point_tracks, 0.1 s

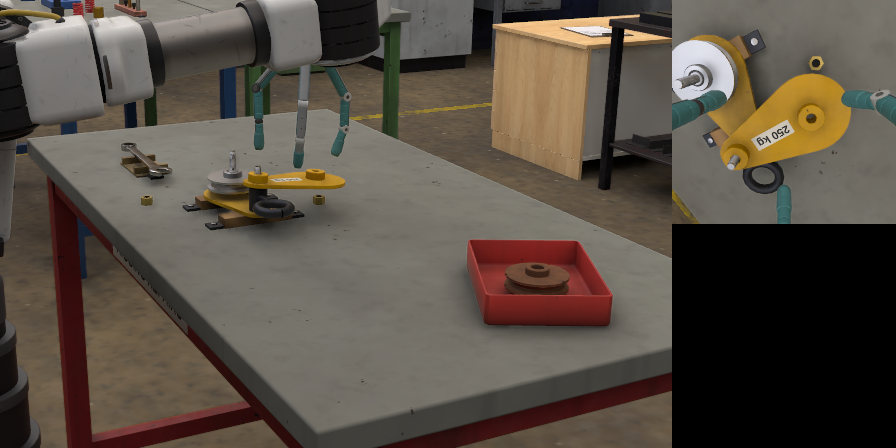R -58 -111 1661, -9 96 27, 88 20 -43, 121, tips 0 -67 200, 58 34 200, -58 34 199. Base. Camera 516, 1 -95 -31
0: (303.4, 70.9, 1.629)
1: (257.3, 141.8, 1.692)
2: (338.0, 157.8, 1.631)
3: (0.000, -0.067, 0.200)
4: (0.058, 0.034, 0.200)
5: (-0.058, 0.034, 0.199)
base: (0.000, 0.000, 0.000)

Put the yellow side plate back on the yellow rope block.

0: (310.2, 81.4, 1.631)
1: (258.4, 150.9, 1.696)
2: (350.6, 169.3, 1.628)
3: (0.000, -0.077, 0.200)
4: (0.067, 0.039, 0.200)
5: (-0.067, 0.039, 0.199)
